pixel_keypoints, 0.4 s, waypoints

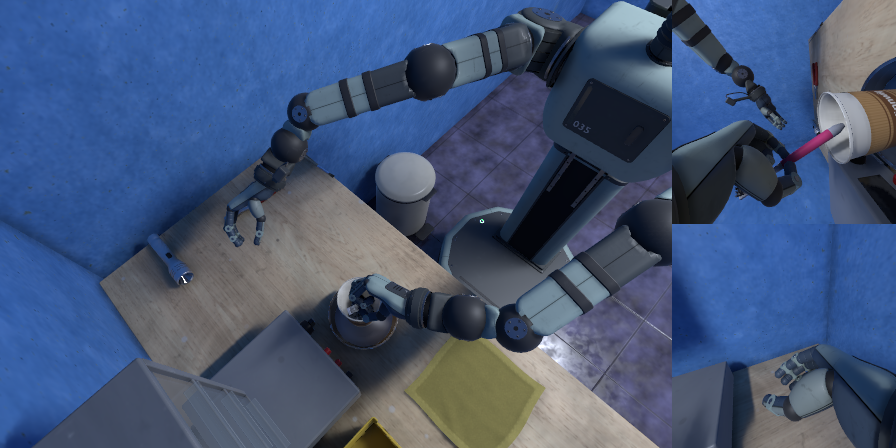R -173 32 785, 7 99 12, -99 6 9, 24, tips 12 21 104, 17 58 105, 4 58 105, -11 58 102. L 31 150 724, -70 52 48, 51 84 -16, 0, tips 15 -28 90, 16 -46 92, 6 -37 55, -8 -35 49. Camera 896, -9 -46 -88

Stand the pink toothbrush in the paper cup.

R405431500423522500399524500t500500500i500500500m500499500r500500500 L568590548521638545516627544t501496498i501503499m500500500r500500500
